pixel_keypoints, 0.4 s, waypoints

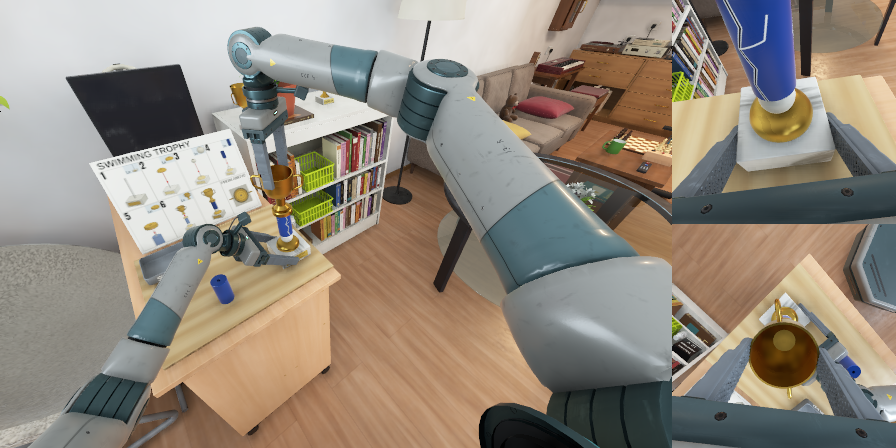R -149 -123 653, 1 75 67, -24 65 -72, 80. L -160 82 824, 60 17 78, 62 52 -59, 100. Camera 636, 0 -75 -66

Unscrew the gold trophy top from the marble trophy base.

R432354503430416483450436519 L417531499458553503440523496
